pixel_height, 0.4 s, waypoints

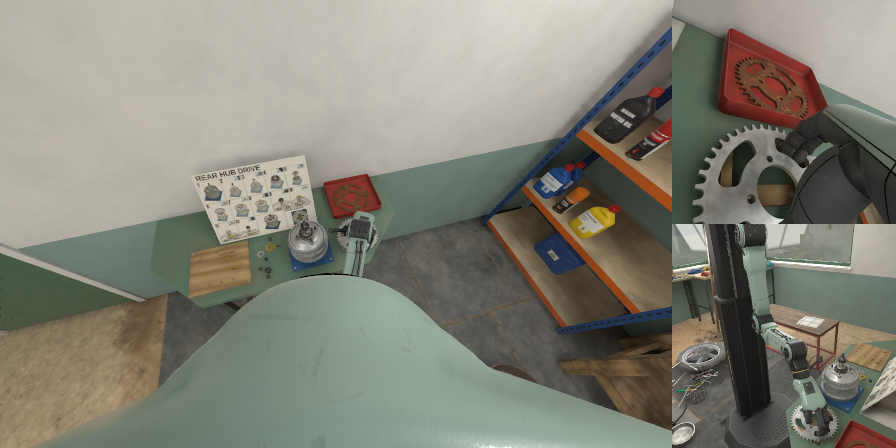R 91 862 491, 0 100 0, 28 0 96, 96, tips 19 -1 148, 30 113 150, 8 114 150, -14 48 79. Base. Head -3 58. Camera 894, 0 85 53, 100 0 0

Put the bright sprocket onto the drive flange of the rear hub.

R356233031500500500480t500507500i500494500m500495500r500500499 B500500500
